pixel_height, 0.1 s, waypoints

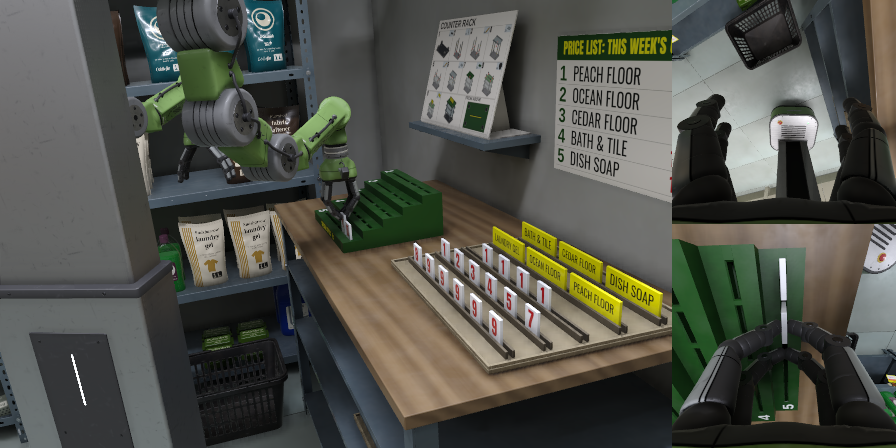R -25 424 1397, -1 100 -1, -97 -1 -25, 1, tips 18 -8 147, 18 9 147, -18 6 146, -18 -5 146. L -411 336 1594, 0 100 0, 98 0 -19, 126, tips 18 74 147, 18 -74 147, -18 -74 147, -18 74 147. Base. Camera 503, -3 31 95, 100 9 0

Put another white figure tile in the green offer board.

R341213076500501500499t500511495i500483492m500488494r500513494 L206175167500500500500 B500500500
